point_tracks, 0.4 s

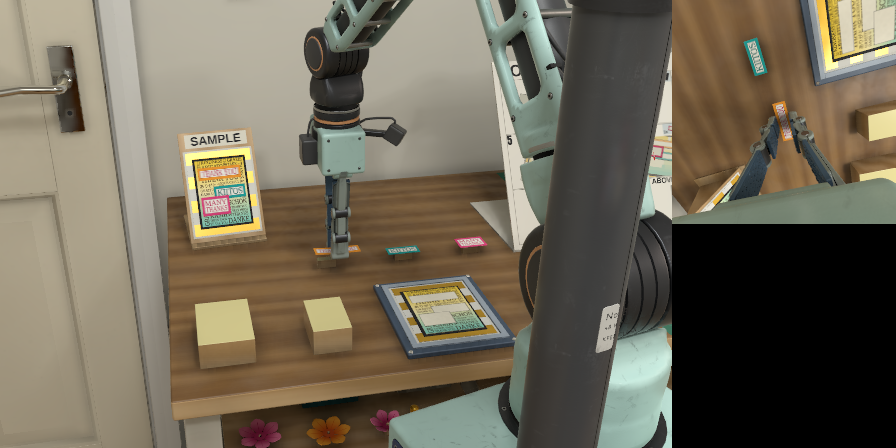R 2 24 1122, 1 90 44, 20 43 -88, 20. Camera 1355, 0 -90 -43
0: (336.0, 163.5, 1.070)
1: (333.7, 233.7, 1.140)
2: (339.2, 245.7, 1.105)

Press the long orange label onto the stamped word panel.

0: (395.0, 176.6, 1.017)
1: (389.4, 250.2, 1.085)
2: (396.5, 262.2, 1.052)
